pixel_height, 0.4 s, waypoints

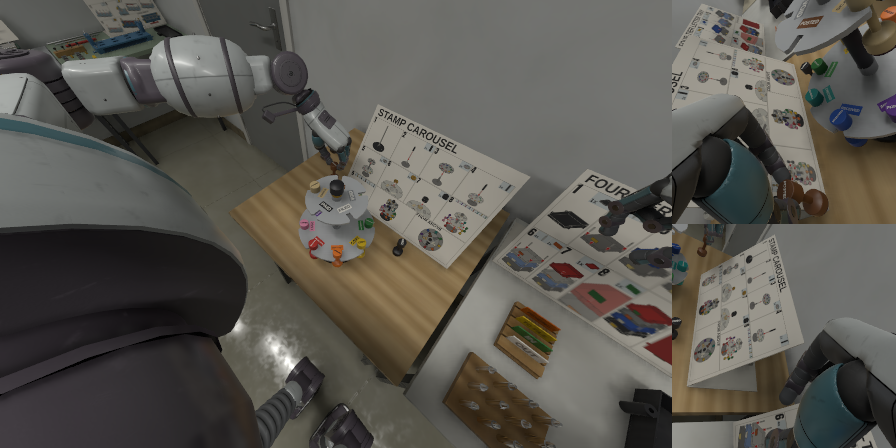R 454 305 167, 11 99 3, -28 0 96, 16, tips 21 33 153, 23 83 154, 9 55 93. L -4 469 526, 8 98 16, -86 -1 51, 6, tips 21 -39 152, 24 -77 154, 9 -54 80. Base. Head 44 57. Camera 620, 0 84 54, 100 0 0

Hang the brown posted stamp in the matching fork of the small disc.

R628240314t500500500i500500500m500500499 L340156224499491500494t504476492i504523491m500499499 B500500500 E500500
